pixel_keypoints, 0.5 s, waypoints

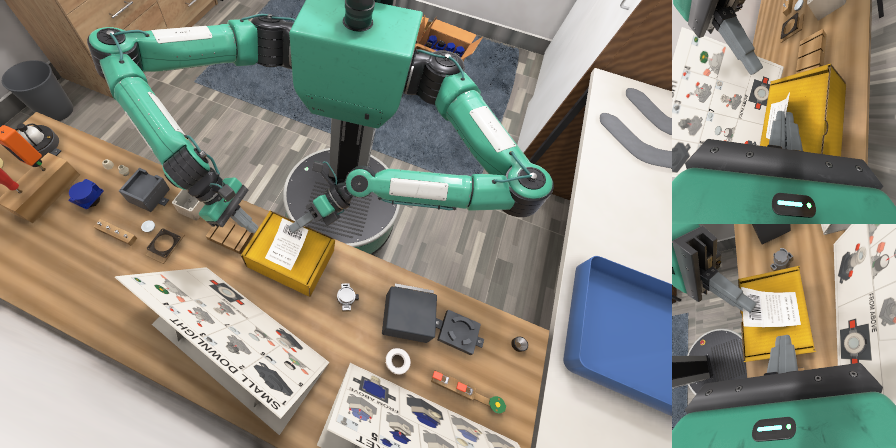R -208 8 898, 51 61 61, -42 80 -44, 0. L -105 8 938, -80 53 28, 24 -15 96, 0. Base. Camera 964, 5 -47 -88

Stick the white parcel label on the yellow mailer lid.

R410494525443530525438544521 L496468528461505520460506528 B500500500
